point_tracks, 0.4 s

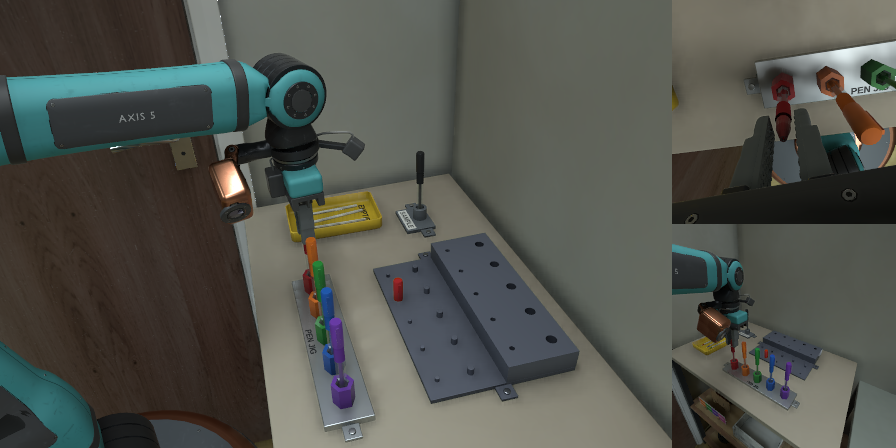R -47 10 827, 8 82 56, 28 52 -81, 19. Camera 597, -8 -83 -56
0: (295.2, 160.3, 0.760)
1: (301.8, 223.1, 0.843)
2: (307.8, 236.4, 0.812)

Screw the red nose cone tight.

0: (295.5, 160.6, 0.761)
1: (302.6, 225.0, 0.840)
2: (307.1, 234.8, 0.817)
